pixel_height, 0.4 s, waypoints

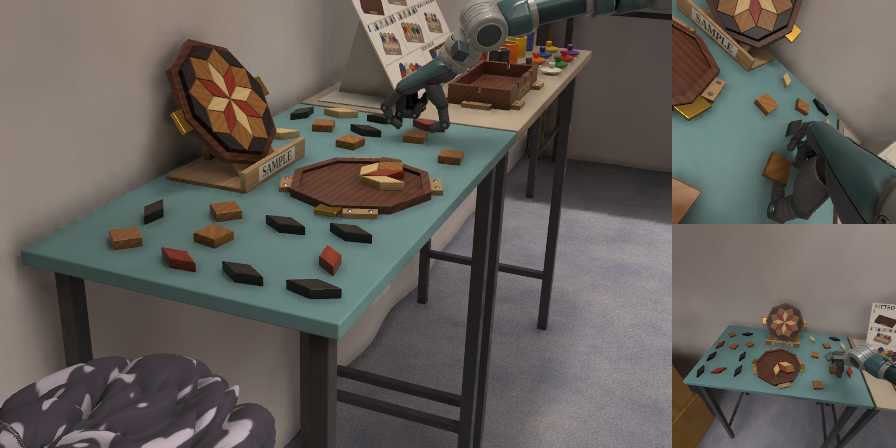R 146 463 1523, -1 100 0, -95 -1 32, 31, tips 16 15 108, 16 79 109, 6 43 74, -10 40 66, -22 39 60. Base. Camera 479, 0 39 92, 100 -1 0

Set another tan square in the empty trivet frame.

R414136006500499500489t501507498i501491499m500500500r500500500l501500499 B500500500
